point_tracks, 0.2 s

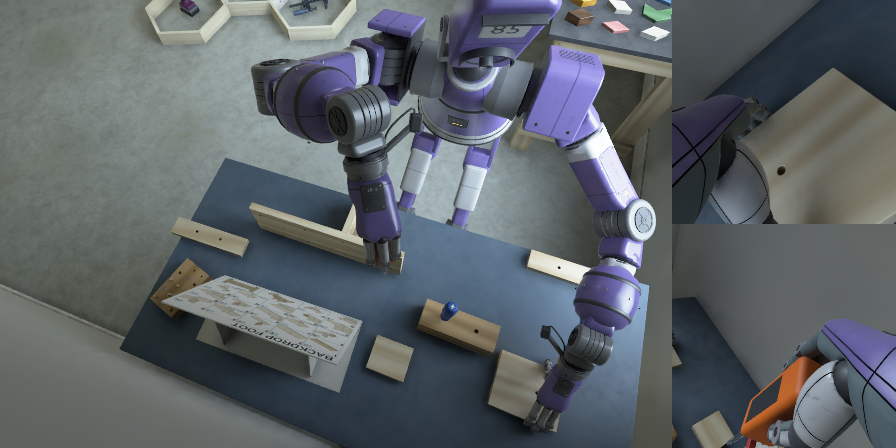R 83 24 722, 12 44 89, 13 88 -45, 35, tips 10 25 123, 20 74 125, 4 77 125, -13 76 122. L 499 419 1076, 8 41 91, 45 -83 34, 96, tips 15 33 110, 21 -126 110, 4 -126 112, -13 -124 110. Base. Camera 1194, -8 -41 -91
0: (383.0, 203.3, 0.615)
1: (381.9, 223.0, 0.735)
2: (387.8, 253.0, 0.710)
3: (0.010, 0.025, 0.123)
4: (0.020, 0.074, 0.125)
5: (0.004, 0.077, 0.125)
6: (-0.013, 0.076, 0.122)
10: (554.7, 389.0, 0.967)
11: (543.3, 370.2, 1.096)
12: (529.4, 415.1, 1.057)
13: (0.015, 0.033, 0.110)
14: (0.021, -0.126, 0.110)
15: (0.004, -0.126, 0.112)
16: (-0.013, -0.124, 0.110)
base: (0.000, 0.000, 0.000)

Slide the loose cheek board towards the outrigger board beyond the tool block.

0: (383.0, 203.1, 0.615)
1: (382.6, 226.9, 0.731)
2: (386.9, 248.5, 0.713)
3: (0.021, 0.074, 0.097)
4: (0.020, 0.044, 0.115)
5: (0.004, 0.058, 0.119)
6: (-0.013, 0.075, 0.122)
10: (558.2, 373.4, 0.982)
11: (548.0, 357.3, 1.109)
12: (531.5, 399.7, 1.072)
13: (0.014, 0.028, 0.113)
14: (0.020, -0.122, 0.113)
15: (0.004, -0.125, 0.113)
16: (-0.012, -0.123, 0.110)
